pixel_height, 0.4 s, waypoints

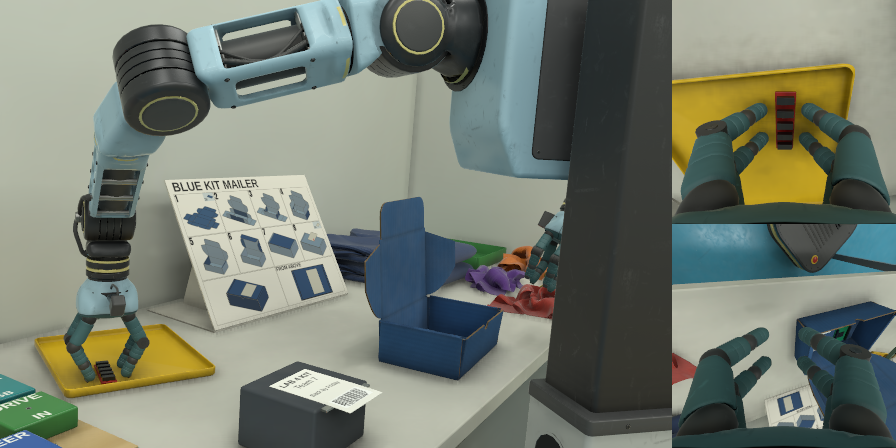R 411 269 1266, -41 90 -15, -46 -34 -82, 30, tips 19 -23 131, 19 23 131, -19 23 131, -19 -23 131. L -315 373 953, 0 100 0, -89 0 -46, 35, tips 19 26 131, 19 -25 131, -19 -26 131, -19 26 131. Base. Camera 392, 1 15 99, 100 -6 0

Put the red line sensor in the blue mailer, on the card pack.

R540278123500500500501t500500500i500501500m500500500r500499500 L106362024500498500476t500488500i500511500m500515500r500487500 B500500500
